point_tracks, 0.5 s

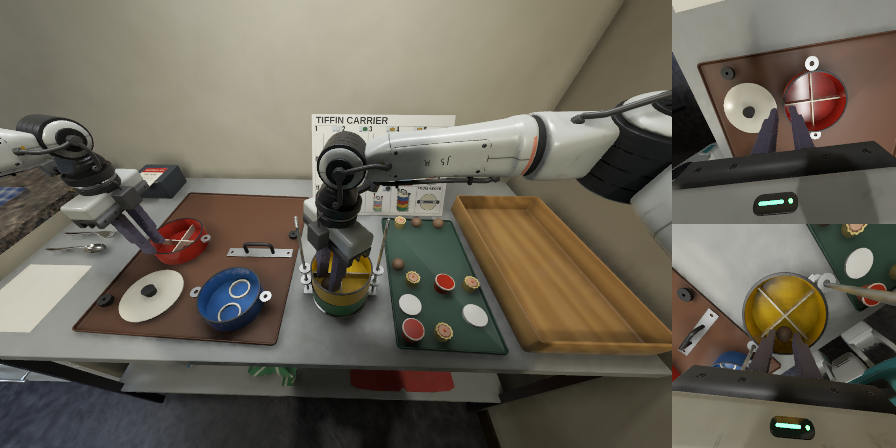R -15 112 461, -10 75 65, 61 56 -56, 32. L -436 47 533, 0 71 71, 6 -70 71, 22. Base. Head 0 45. Camera 503, 0 -71 -71
0: (333.0, 235.7, 0.383)
1: (320.4, 268.9, 0.476)
2: (335.3, 286.7, 0.446)
10: (117.1, 204.1, 0.448)
11: (157.4, 236.3, 0.548)
12: (146.1, 249.8, 0.518)
base: (0.000, 0.000, 0.000)
head: (-0.001, 0.786)

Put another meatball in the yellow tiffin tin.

0: (332.8, 219.7, 0.356)
1: (319.5, 258.2, 0.449)
2: (335.3, 276.4, 0.419)
10: (117.1, 204.1, 0.448)
11: (157.4, 236.3, 0.548)
12: (146.0, 249.8, 0.518)
